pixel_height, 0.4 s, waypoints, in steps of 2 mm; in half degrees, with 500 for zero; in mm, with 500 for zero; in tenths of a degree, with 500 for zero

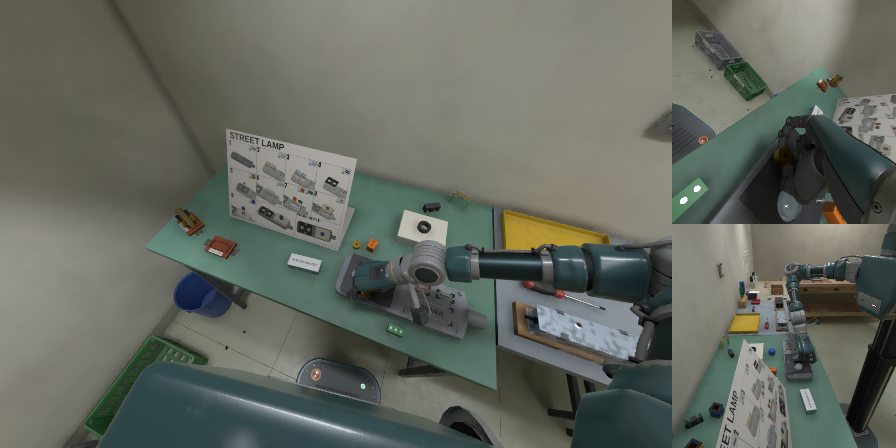R 79 613 197, -2 100 3, -99 -2 10, 5, tips 7 33 107, 28 61 109, 6 45 69, -10 42 62, -21 41 56. Base. Camera 1511, 0 82 57, 100 0 0

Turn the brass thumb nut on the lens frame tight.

R364292449500500500495t511508495i493491494m500500499r500500499l500500500 B500500500
